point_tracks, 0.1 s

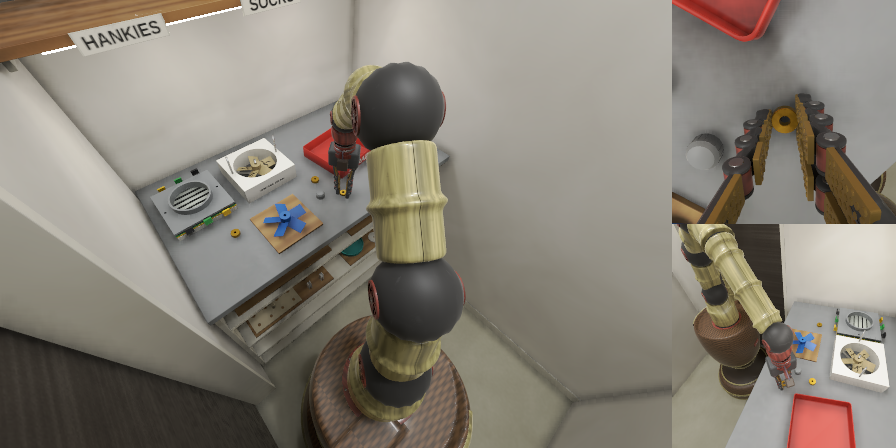R 25 -119 951, 0 59 81, 98 15 -10, 21. Base. Camera 1513, 0 -60 -80
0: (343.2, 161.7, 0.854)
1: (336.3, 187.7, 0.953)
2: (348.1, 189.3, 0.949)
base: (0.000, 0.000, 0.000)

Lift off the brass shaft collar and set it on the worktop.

0: (343.1, 161.6, 0.854)
1: (332.7, 187.1, 0.955)
2: (351.6, 189.7, 0.948)
